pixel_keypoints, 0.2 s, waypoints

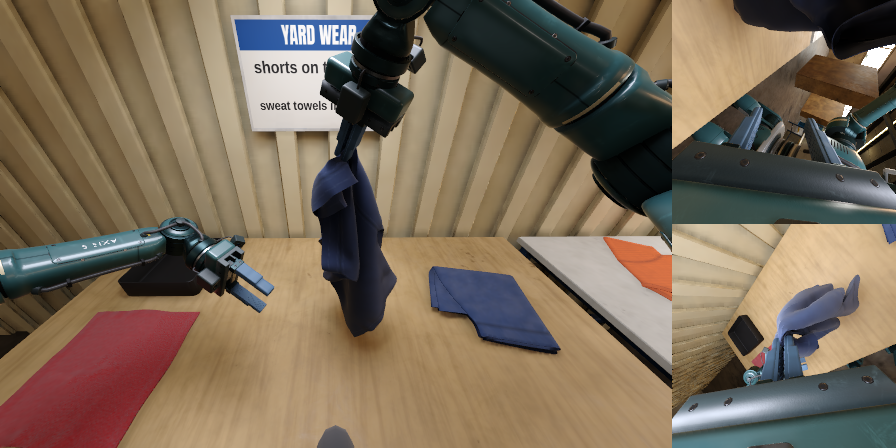R 14 -123 377, -26 51 82, 80 59 -11, 4. L -143 141 433, 82 56 -7, 41 -68 -62, 59. Base. Head 0 32. Camera 1420, 0 -85 -53

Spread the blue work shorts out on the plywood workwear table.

R536277497503385498512393499 L376557514435574542422622477 B500500500
